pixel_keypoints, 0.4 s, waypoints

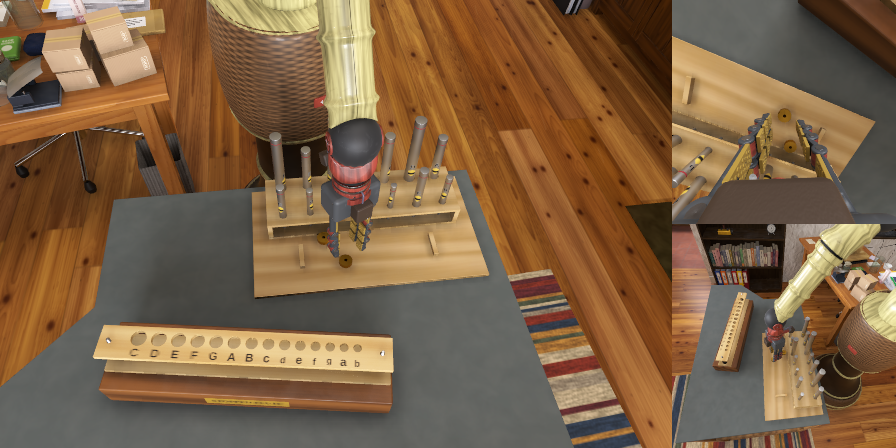R 21 36 936, -2 58 81, -85 41 -32, 39. Camera 860, 2 -59 -81

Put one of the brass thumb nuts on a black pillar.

R511486523518526524499554517
